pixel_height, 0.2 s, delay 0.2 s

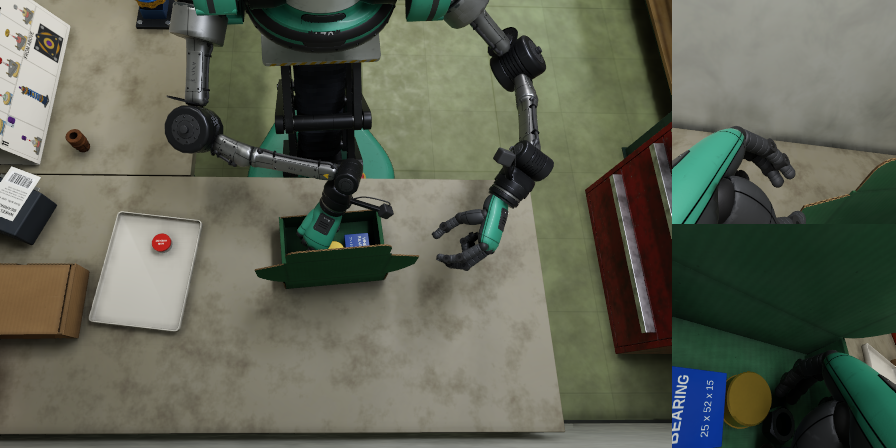R -6 1089 339, -14 99 11, -44 3 -90, 47, tips 15 16 124, 24 77 125, 6 78 126, -10 41 60, -22 40 54. L 229 887 274, -81 57 -15, -16 4 99, 31, tips 15 -24 124, 23 -70 125, 6 -70 125, -10 -40 66, -22 -39 59. Base. Camera 1111, 3 94 34, 100 -3 0

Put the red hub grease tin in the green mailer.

R318242027500500500502t500500500i500502500m500500500r500499506l500499505 L441245225500500500499t500500500i500500501m500499501r499500500l500500500 B500500500
